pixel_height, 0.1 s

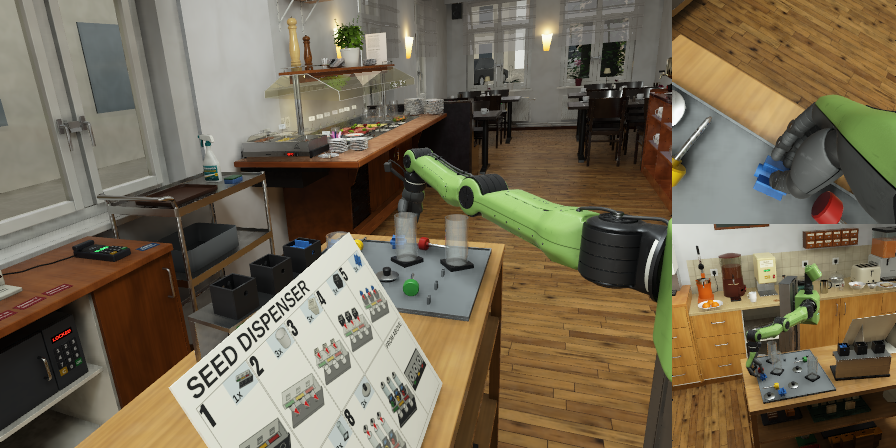R 152 468 1336, -37 84 -39, 24 49 84, 12, tips 15 33 124, 24 60 126, 7 60 125, -10 40 66. Base. Camera 519, -2 30 95, 100 8 0

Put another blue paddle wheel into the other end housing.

R399233045499499500500t500500500i499500500m500500500r500500500 B500500500
